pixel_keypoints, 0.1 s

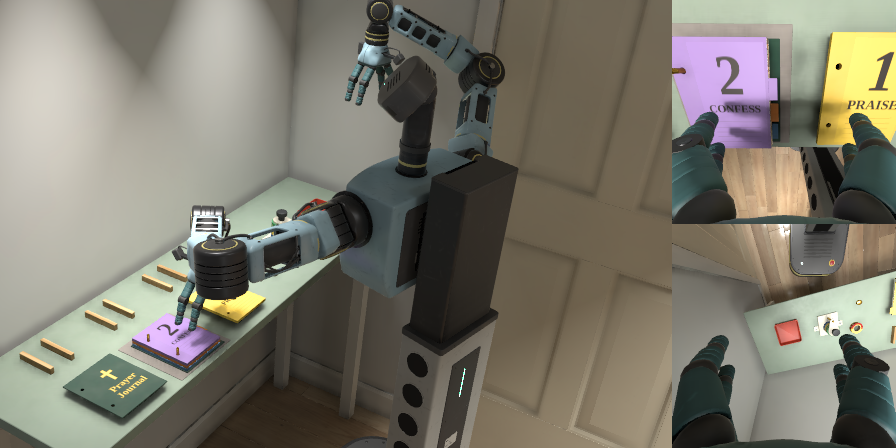R 90 -338 2073, -8 87 48, -69 30 -66, 112, tips 19 -66 131, 19 66 131, -19 66 131, -19 -66 131. L -286 187 1774, -9 87 48, 49 -38 78, 112, tips 19 74 127, 19 -74 126, -19 -75 126, -19 74 126. Base. Camera 1104, 8 -87 -48

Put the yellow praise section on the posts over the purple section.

R538237500550297500517312500t500500500i500500500m500500500r500500500 L390537530405585528370624530t500500500i500501500m500499500r500500500 B500500500
